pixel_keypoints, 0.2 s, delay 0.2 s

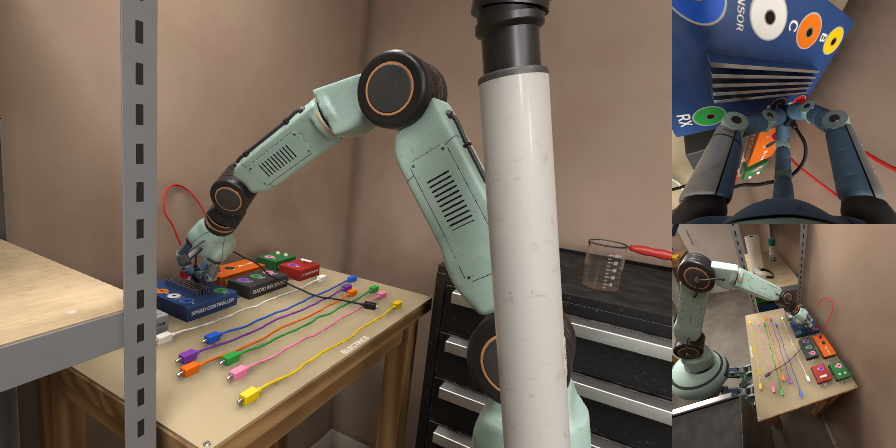R -295 101 953, -46 66 59, -51 -75 43, 6, tips 0 -6 143, 12 5 145, -12 5 145. Base. Camera 356, 8 -98 -19

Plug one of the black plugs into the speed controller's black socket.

R378515501366581496357557505t500485504i506505502m494506502 B500500500
